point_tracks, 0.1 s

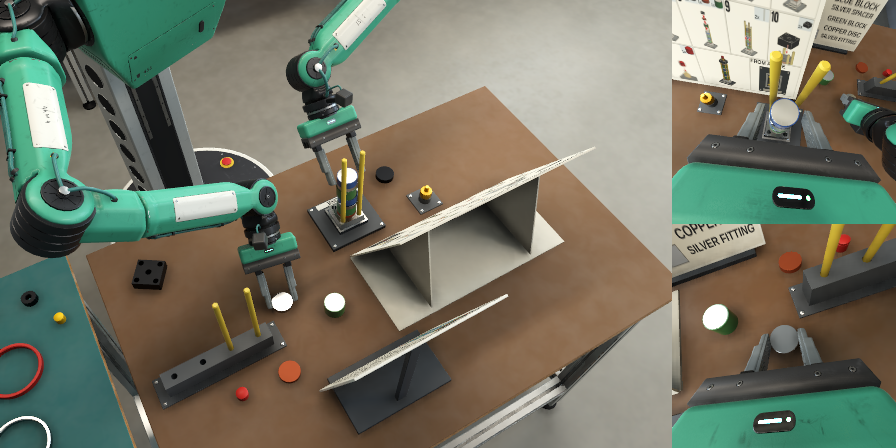R -109 147 1183, 23 95 22, -94 28 -19, 40. L 19 -101 1182, 34 91 24, -87 40 -27, 56. Camera 1080, 0 -56 -83
0: (264.5, 240.3, 1.156)
1: (294.7, 292.4, 1.189)
2: (265.7, 301.6, 1.177)
10: (323.6, 114.5, 1.153)
11: (328.0, 179.3, 1.172)
12: (361.0, 164.8, 1.193)

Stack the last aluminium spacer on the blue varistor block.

0: (264.6, 229.5, 1.134)
1: (291.2, 284.2, 1.165)
2: (270.4, 290.8, 1.157)
10: (319.5, 102.0, 1.157)
11: (323.1, 167.2, 1.174)
12: (358.3, 152.0, 1.196)
